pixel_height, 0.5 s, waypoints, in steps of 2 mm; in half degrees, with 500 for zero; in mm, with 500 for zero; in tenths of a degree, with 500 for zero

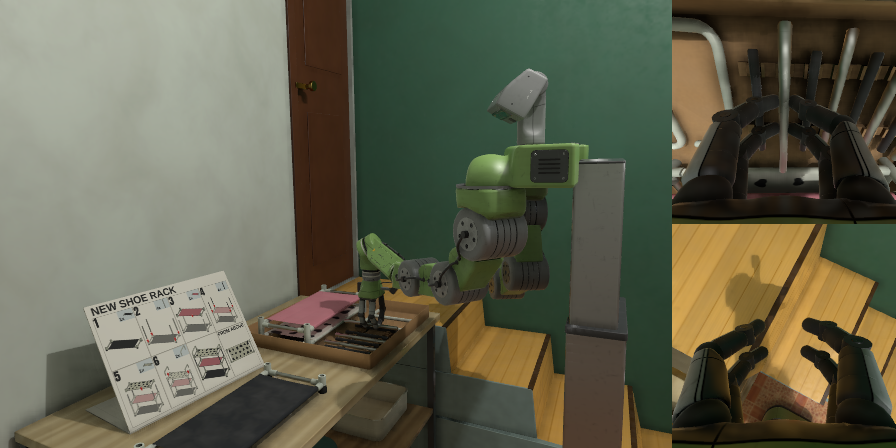R 518 480 1893, 1 83 56, 100 0 -2, 40, tips 18 -28 147, 18 28 147, -18 28 147, -18 -28 147. L 102 546 1557, 0 100 0, -49 0 -87, 7, tips 18 11 146, 18 -12 146, -18 -11 146, -18 11 146. Base. Camera 1373, 0 14 99, 100 3 0

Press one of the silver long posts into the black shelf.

R471274447500500500501t500500500i500500500m500500500r500500500 L366296460513490497493t500491496i500512495m500513494r500488495 B500500500
